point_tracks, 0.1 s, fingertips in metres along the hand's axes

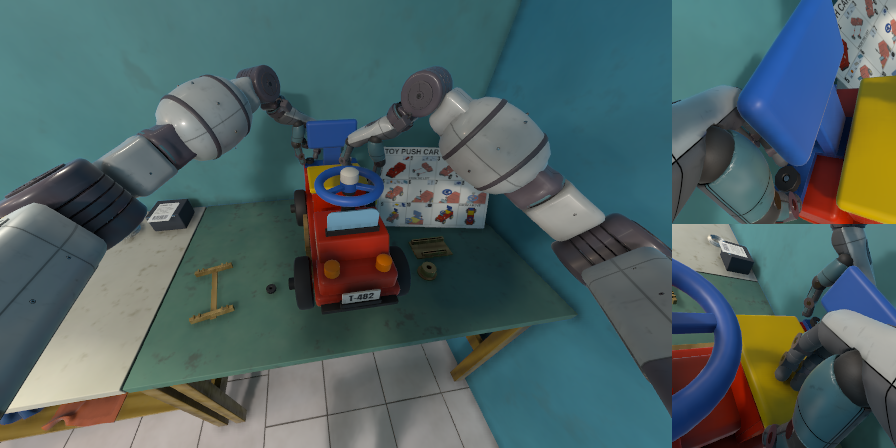R 71 -138 636, -3 74 67, -81 -41 42, 51, tips 21 22 153, 33 94 155, 9 94 154. L -92 -230 762, 6 78 63, -65 51 -56, 18, tips 20 -31 153, 24 -85 155, 9 -55 92. Base. Head -9 41. Camera 1415, 0 -75 -66
0: (364.8, 131.6, 0.555)
1: (371.0, 178.6, 0.621)
2: (349.4, 170.7, 0.651)
3 thumb: (0.021, 0.022, 0.153)
4 index: (0.033, 0.094, 0.155)
5 middle: (0.009, 0.094, 0.154)
10: (302.6, 117.7, 0.687)
11: (303.8, 157.4, 0.751)
12: (311.9, 153.6, 0.773)
13 thumb: (0.020, -0.031, 0.153)
14 index: (0.024, -0.085, 0.155)
15 middle: (0.009, -0.055, 0.092)
base: (0.000, 0.000, 0.000)
head: (-0.149, 0.722)

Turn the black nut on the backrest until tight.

0: (363.6, 135.6, 0.565)
1: (370.9, 181.5, 0.628)
2: (349.7, 174.3, 0.659)
4 index: (0.033, 0.090, 0.155)
5 middle: (0.009, 0.097, 0.156)
10: (302.8, 118.2, 0.689)
11: (303.5, 157.9, 0.753)
12: (312.4, 153.7, 0.776)
13 thumb: (0.021, -0.026, 0.154)
14 index: (0.023, -0.092, 0.156)
15 middle: (0.008, -0.056, 0.097)
head: (-0.152, 0.720)
